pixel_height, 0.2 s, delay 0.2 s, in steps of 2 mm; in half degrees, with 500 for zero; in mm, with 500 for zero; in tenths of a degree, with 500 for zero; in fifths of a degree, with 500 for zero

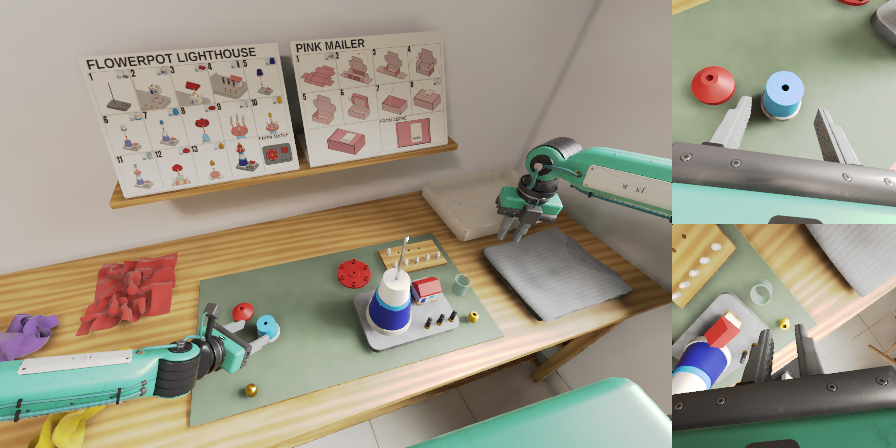R 417 512 495, 0 100 0, 96 0 -26, 23. L -204 687 333, 38 67 64, 86 0 -50, 66. Base. Head -15 44. Camera 1553, 0 69 72, 100 0 0

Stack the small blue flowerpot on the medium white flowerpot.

R508234520 L262326417 B500500500
